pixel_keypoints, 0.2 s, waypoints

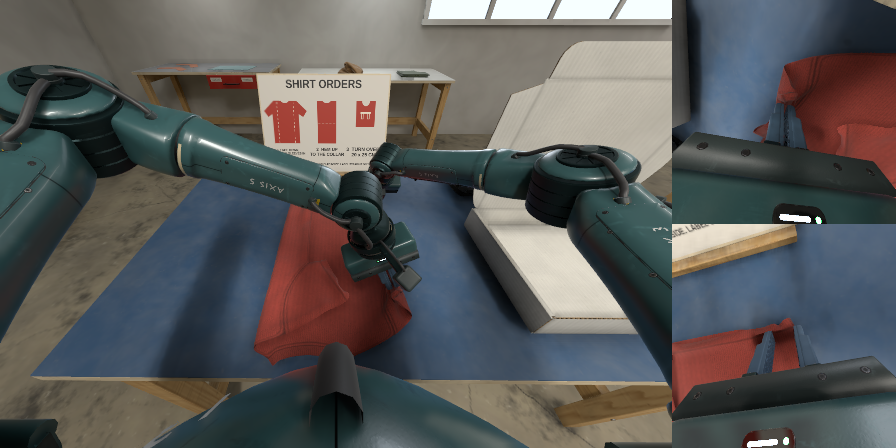R 114 -91 700, 0 24 97, 100 0 0, 28. L 104 108 425, 37 66 66, -91 38 13, 3. Base. Head 0 42. Camera 424, 0 -74 -67

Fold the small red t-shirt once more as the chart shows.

R542432503 L538527500549586499558581501 B500500500
